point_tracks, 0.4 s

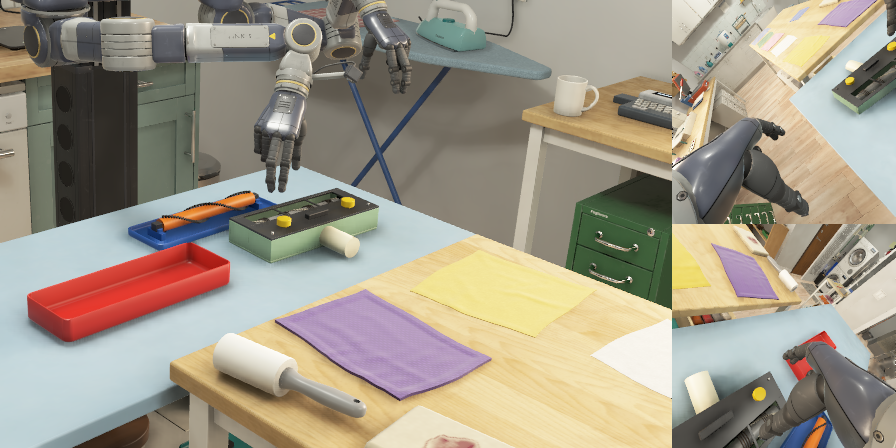R -86 -87 1812, -7 92 38, -24 36 -90, 96, tips 15 -11 123, 24 104 125, 6 105 125, -10 40 66, -22 39 60. L 93 -298 2167, -7 92 38, -64 -34 69, 96, tips 15 11 123, 24 -104 125, 6 -105 125, -10 -40 66, -21 -39 59. Base. Camera 768, 7 -92 -38
0: (289.0, 106.4, 1.765)
1: (294.9, 162.8, 1.864)
2: (275.8, 183.9, 1.759)
3: (0.015, -0.011, 0.123)
4: (0.024, 0.104, 0.125)
5: (0.006, 0.105, 0.125)
6: (-0.010, 0.040, 0.066)
7: (-0.022, 0.039, 0.060)
10: (385.1, 21.8, 2.121)
11: (361.4, 72.6, 2.207)
12: (398.8, 86.2, 2.127)
13: (0.015, 0.011, 0.123)
14: (0.024, -0.104, 0.125)
15: (0.006, -0.105, 0.125)
16: (-0.010, -0.040, 0.066)
17: (-0.021, -0.039, 0.059)
base: (0.000, 0.000, 0.000)

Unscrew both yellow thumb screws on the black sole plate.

0: (287.2, 136.0, 1.785)
1: (290.3, 193.3, 1.868)
2: (276.9, 209.2, 1.794)
3: (0.015, 0.010, 0.124)
4: (0.024, 0.082, 0.126)
5: (0.006, 0.084, 0.125)
7: (-0.021, 0.039, 0.060)
10: (378.3, 41.7, 2.054)
11: (367.9, 94.8, 2.137)
12: (378.2, 106.4, 2.064)
13: (0.015, -0.010, 0.124)
14: (0.024, -0.082, 0.126)
15: (0.006, -0.084, 0.125)
17: (-0.021, -0.039, 0.060)
